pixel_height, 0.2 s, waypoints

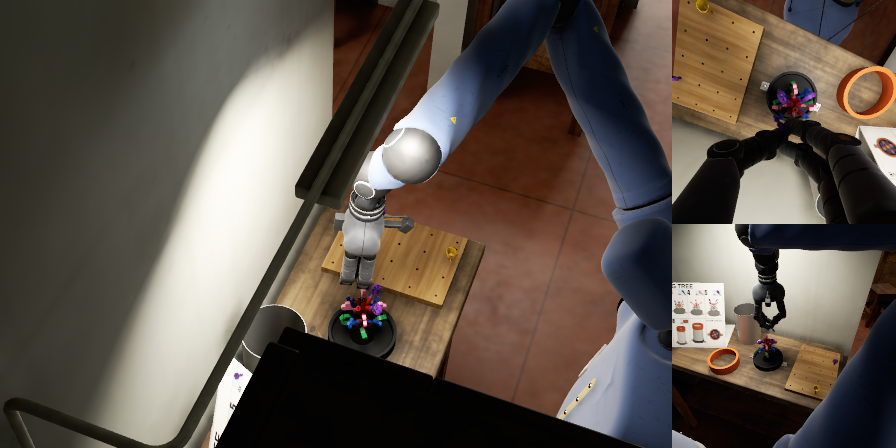R 56 1480 1095, -8 100 1, -5 0 -100, 0, tips 0 -6 174, 15 9 177, -15 3 175. Camera 1655, 1 78 63, 100 -2 0

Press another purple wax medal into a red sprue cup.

R346285168514515498500t500522487i500478489m500486492
